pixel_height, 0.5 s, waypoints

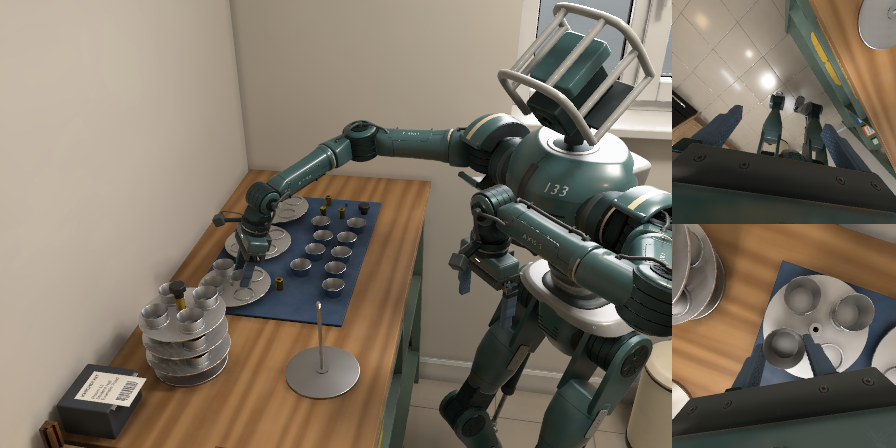R -259 940 1357, -32 94 -10, -34 -1 94, 52. L 246 786 1017, 0 100 0, -46 0 89, 110. Base. Camera 1021, -2 51 86, 100 4 0

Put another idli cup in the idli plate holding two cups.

R242283054500500500491 L483303235
